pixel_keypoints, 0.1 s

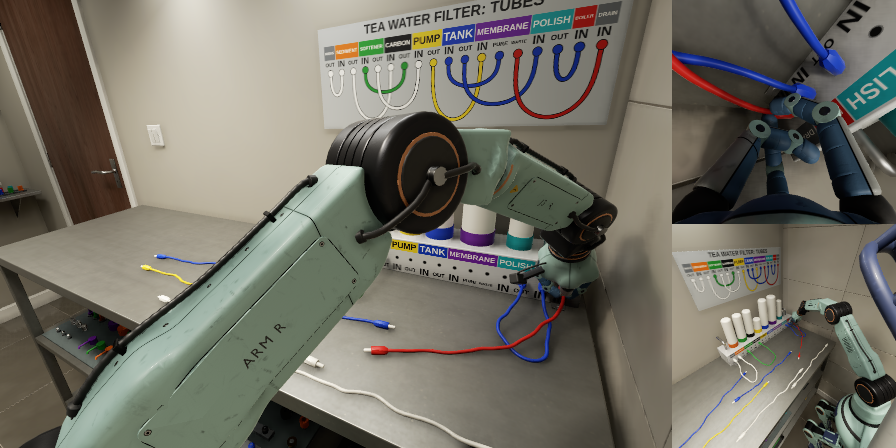R 455 130 661, 41 59 69, 28 -81 52, 26, tips 0 29 102, 10 -14 137, -8 -14 137. Base. Camera 430, -6 -93 -35

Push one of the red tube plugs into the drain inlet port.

R728548517724601525724578513t500500501i481511495m517512496 B500500500
